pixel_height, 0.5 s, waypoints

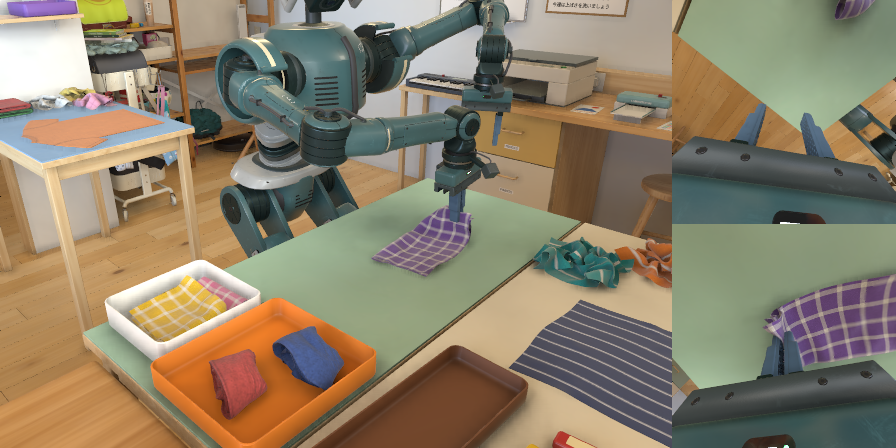R 256 507 1122, 6 100 8, -66 9 -74, 4. L 346 396 1318, -1 100 0, -97 -1 24, 49. Base. Camera 565, 0 42 91, 100 1 0

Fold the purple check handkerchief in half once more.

R448210080512500490501 L481138169 B500500500
